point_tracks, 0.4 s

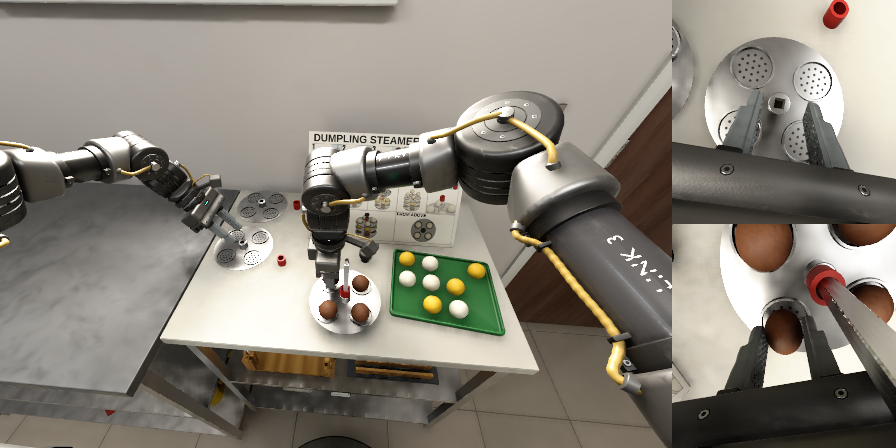R -12 124 626, 0 71 70, -8 70 -71, 32. L -278 23 719, 57 62 54, -9 69 -71, 38. Base. Camera 582, 0 -71 -70
0: (328.7, 241.7, 0.541)
1: (330.8, 266.2, 0.644)
2: (328.6, 284.8, 0.607)
10: (195.3, 202.0, 0.654)
11: (228.9, 239.3, 0.698)
12: (236.6, 224.0, 0.740)
base: (0.000, 0.000, 0.000)

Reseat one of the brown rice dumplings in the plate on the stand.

0: (328.7, 244.8, 0.547)
1: (330.7, 268.8, 0.650)
2: (328.7, 286.8, 0.614)
10: (195.3, 202.0, 0.654)
11: (228.8, 239.3, 0.698)
12: (236.6, 223.9, 0.740)
